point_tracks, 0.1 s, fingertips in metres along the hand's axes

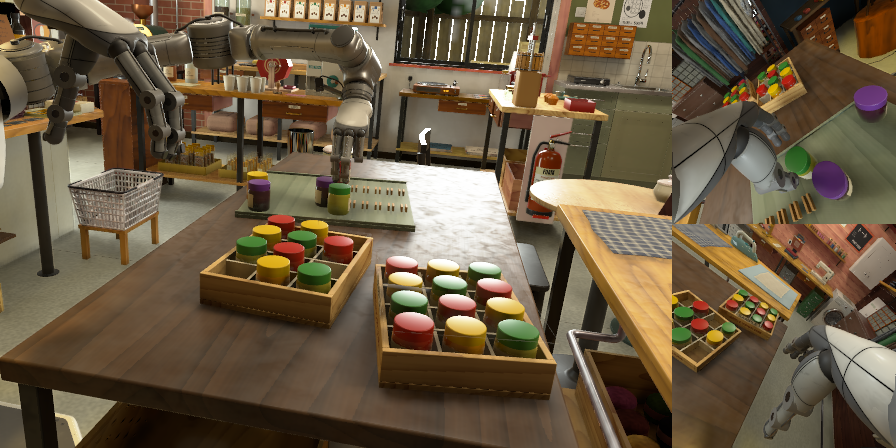R -219 -86 565, -7 95 32, 98 13 -17, 104, tips 9 -10 133, 25 112 135, 6 113 135, -11 113 131. L 13 -107 1168, -6 95 32, 10 -31 95, 52, tips 13 -17 134, 26 -84 135, 7 -85 135, -11 -43 71. Base. Camera 365, 6 -95 -32
0: (105.4, 5.3, 0.527)
1: (56.7, 129.1, 0.575)
2: (171.1, 141.6, 0.554)
3 thumb: (0.009, -0.010, 0.133)
4 index: (0.025, 0.112, 0.135)
5 middle: (0.006, 0.113, 0.135)
6 ring: (-0.011, 0.113, 0.131)
10: (345.3, 111.3, 1.130)
11: (342.9, 166.8, 1.202)
12: (339.9, 174.7, 1.134)
13 thumb: (0.013, -0.017, 0.134)
14 index: (0.026, -0.084, 0.135)
15 middle: (0.007, -0.085, 0.135)
16 ring: (-0.011, -0.043, 0.071)
base: (0.000, 0.000, 0.000)

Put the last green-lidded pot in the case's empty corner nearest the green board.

0: (105.2, 5.2, 0.527)
1: (56.6, 129.0, 0.575)
2: (171.0, 141.4, 0.554)
10: (344.7, 114.3, 1.131)
11: (342.3, 169.6, 1.203)
12: (339.3, 177.7, 1.135)
15 middle: (0.007, -0.084, 0.135)
